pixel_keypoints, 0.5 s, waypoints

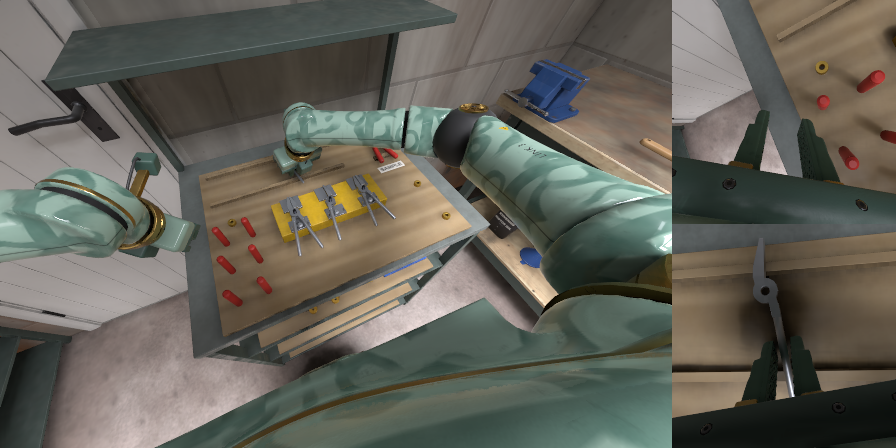R -119 -155 645, -26 17 95, 83 -46 31, 15. L -295 13 426, -21 10 97, 93 34 16, 30. Base. Camera 483, 0 -56 -83

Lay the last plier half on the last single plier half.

R462388501454420505461416497 L305499500
